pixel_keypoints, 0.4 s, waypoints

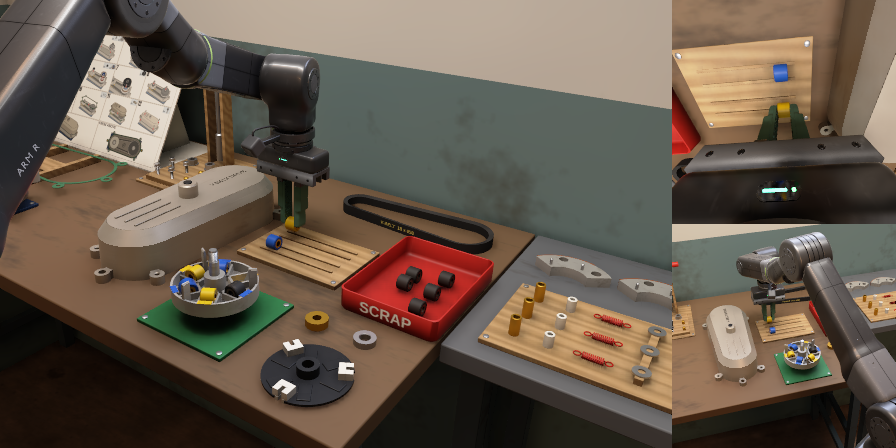R -71 -12 1062, -2 90 44, -83 -26 49, 17. Camera 497, 2 -90 -43

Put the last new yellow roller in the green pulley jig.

R447332423452449429443443424
